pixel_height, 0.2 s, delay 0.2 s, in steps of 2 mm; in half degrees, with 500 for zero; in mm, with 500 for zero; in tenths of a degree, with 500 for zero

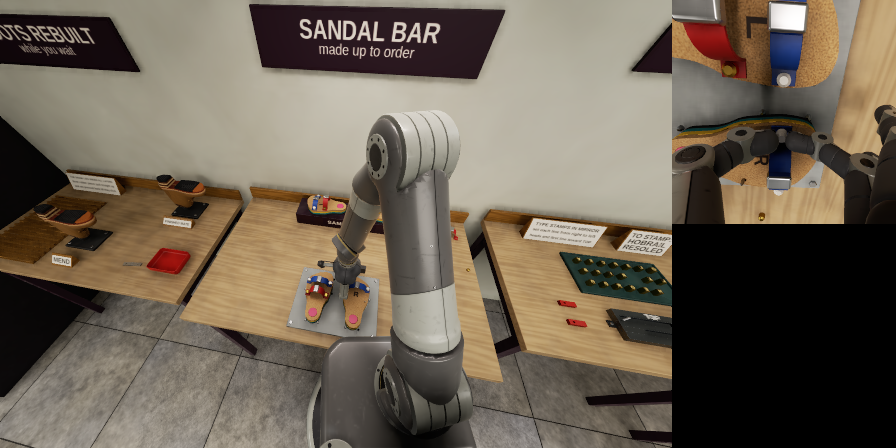R 38 823 393, 0 100 0, 17 0 99, 6, tips 0 -18 158, 30 105 171, 0 12 160, -30 105 171. Base. Camera 1701, 0 76 65, 100 0 0

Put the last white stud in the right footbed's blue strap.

R345283439500500500507t500496500i500501499m500505500r500501500 B500500500
